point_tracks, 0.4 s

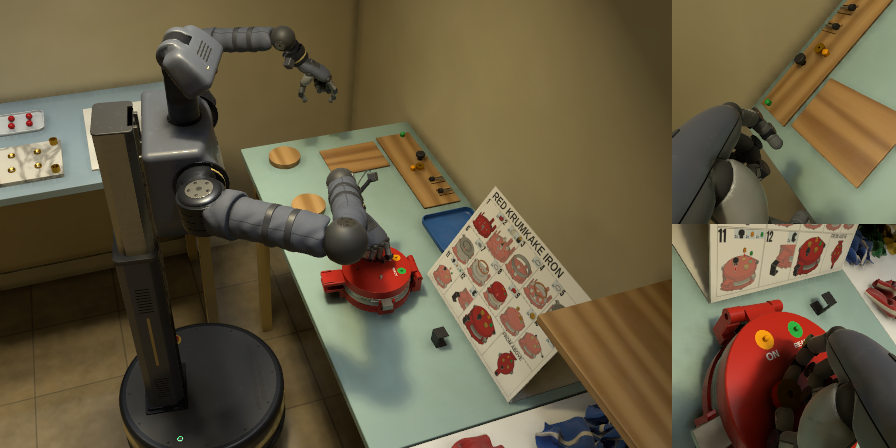R 93 87 1760, -4 75 66, 74 47 -49, 9, tips 14 31 106, 19 65 107, 7 43 68, -10 40 61, -21 40 55. L -56 -381 2120, -3 75 66, -100 0 -5, 42, tips 15 -7 118, 15 -86 120, 7 -43 74, -10 -40 66, -21 -39 59. Base. Camera 1295, 4 -75 -66
0: (374.9, 221.9, 1.680)
1: (367.0, 254.4, 1.766)
2: (375.6, 259.9, 1.753)
3: (0.014, 0.031, 0.106)
4: (0.019, 0.065, 0.107)
5: (0.007, 0.043, 0.068)
6: (-0.010, 0.040, 0.061)
7: (-0.021, 0.040, 0.055)
10: (317.7, 63.8, 2.040)
11: (306.8, 98.9, 2.118)
12: (327.1, 99.2, 2.121)
13: (0.015, -0.007, 0.118)
14: (0.015, -0.086, 0.120)
15: (0.007, -0.043, 0.074)
16: (-0.010, -0.040, 0.066)
17: (-0.021, -0.039, 0.059)
base: (0.000, 0.000, 0.000)

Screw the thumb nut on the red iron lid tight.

0: (375.3, 222.1, 1.678)
1: (369.5, 255.0, 1.764)
2: (374.1, 259.7, 1.751)
3: (0.021, 0.056, 0.091)
4: (0.023, 0.040, 0.092)
5: (0.007, 0.043, 0.065)
6: (-0.010, 0.040, 0.058)
7: (-0.021, 0.041, 0.052)
10: (317.7, 63.9, 2.040)
11: (306.9, 99.0, 2.118)
12: (327.1, 99.2, 2.121)
16: (-0.010, -0.040, 0.065)
